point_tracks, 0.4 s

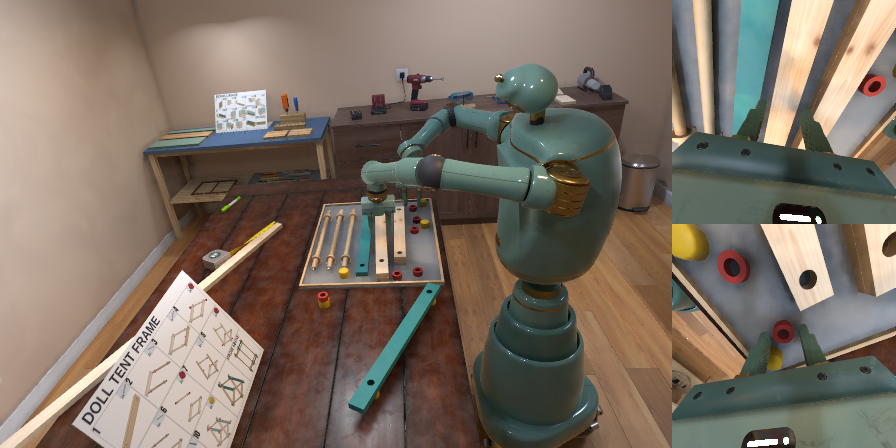R 296 -80 1720, 12 87 47, -93 -7 37, 40. L 153 20 1531, 12 87 48, 99 -7 -11, 48. Base. Camera 825, -12 -87 -48
0: (410.1, 173.6, 1.664)
1: (419.1, 202.7, 1.709)
2: (403.7, 201.9, 1.731)
10: (376.7, 197.4, 1.474)
11: (389.2, 228.0, 1.527)
12: (369.5, 229.4, 1.535)
base: (0.000, 0.000, 0.000)

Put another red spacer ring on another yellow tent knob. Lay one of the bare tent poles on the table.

0: (410.5, 177.4, 1.670)
1: (419.2, 206.3, 1.717)
2: (404.0, 205.3, 1.739)
10: (377.2, 202.4, 1.481)
11: (389.6, 232.6, 1.534)
12: (370.0, 234.0, 1.542)
